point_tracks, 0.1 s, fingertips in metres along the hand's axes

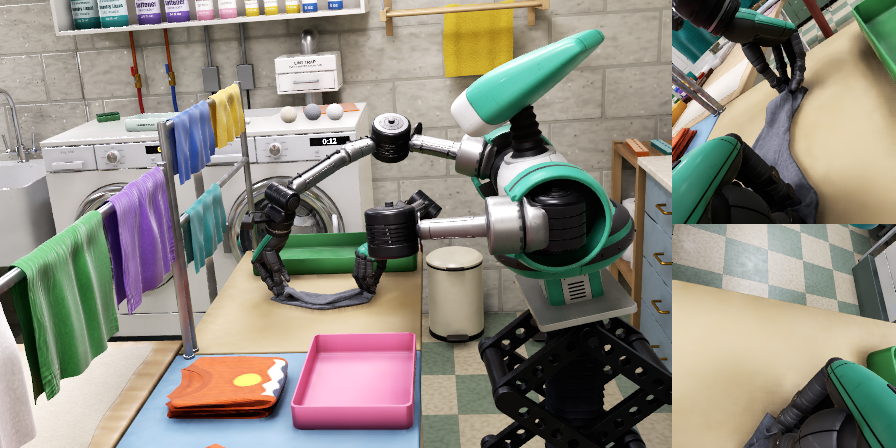R -135 150 1791, 33 94 5, -69 21 69, 0, tips 13 40 126, 17 52 126, 3 50 126, -13 47 122, -28 49 109. L 74 142 1785, -9 96 25, 97 3 25, 0, tips 15 -38 125, 21 -52 126, 4 -51 125, -12 -47 121, -28 -49 110. Base. Camera 675, -8 -95 -29
0: (258.4, 239.1, 1.785)
1: (278.9, 287.6, 1.784)
2: (273.3, 288.9, 1.798)
3 thumb: (0.013, 0.040, 0.126)
4 index: (0.017, 0.052, 0.126)
5 middle: (0.003, 0.050, 0.126)
6 ring: (-0.013, 0.047, 0.122)
7 little: (-0.028, 0.049, 0.109)
10: (372.9, 234.8, 1.755)
11: (371.5, 285.3, 1.787)
12: (363.1, 285.2, 1.782)
13 thumb: (0.015, -0.038, 0.125)
14 index: (0.021, -0.052, 0.126)
15 middle: (0.004, -0.051, 0.125)
16 ring: (-0.012, -0.047, 0.121)
17 little: (-0.028, -0.049, 0.110)
base: (0.000, 0.000, 0.000)

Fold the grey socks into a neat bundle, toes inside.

0: (258.4, 238.5, 1.785)
1: (278.9, 287.1, 1.784)
2: (273.4, 288.4, 1.798)
3 thumb: (0.017, 0.067, 0.115)
4 index: (0.019, 0.037, 0.120)
5 middle: (0.004, 0.042, 0.122)
7 little: (-0.028, 0.050, 0.109)
10: (372.9, 234.9, 1.755)
11: (371.6, 285.3, 1.787)
12: (363.2, 285.3, 1.782)
13 thumb: (0.018, -0.064, 0.115)
14 index: (0.020, -0.038, 0.120)
15 middle: (0.005, -0.044, 0.123)
